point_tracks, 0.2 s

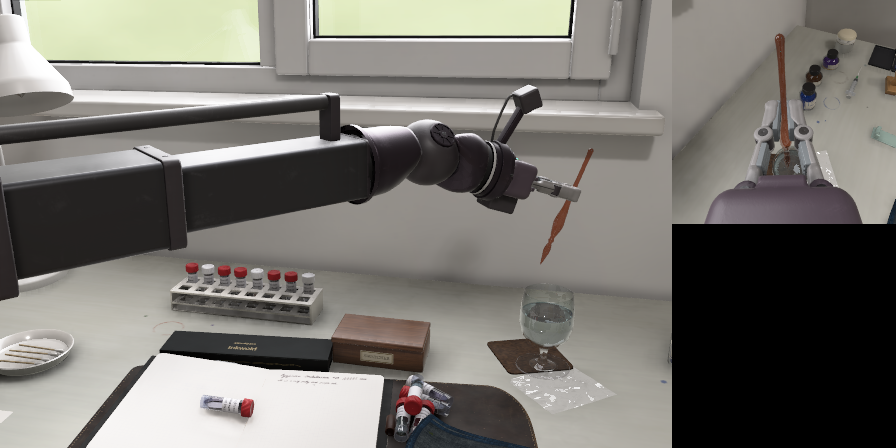R 281 -39 841, 92 21 34, 27 30 -92, 5. Camera 459, -1 -95 -30
0: (482.2, 167.5, 0.800)
1: (559.3, 188.1, 0.853)
2: (571.2, 193.3, 0.830)

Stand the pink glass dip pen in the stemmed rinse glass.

0: (480.8, 190.2, 0.808)
1: (558.5, 209.4, 0.858)
2: (567.9, 214.0, 0.840)
